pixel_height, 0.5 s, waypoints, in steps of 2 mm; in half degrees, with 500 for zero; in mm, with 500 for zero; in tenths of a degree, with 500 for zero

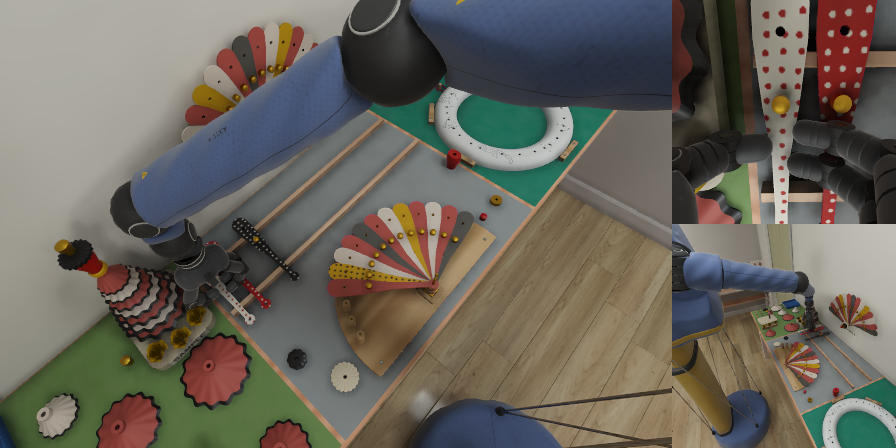R -327 810 312, 0 100 1, 74 -1 67, 14, tips 0 -21 158, 15 16 160, -15 14 160. Base. Camera 1590, -6 86 51, 100 8 0

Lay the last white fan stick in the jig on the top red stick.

R224283422500487500486t500503499i500497499m500498499 B500500500
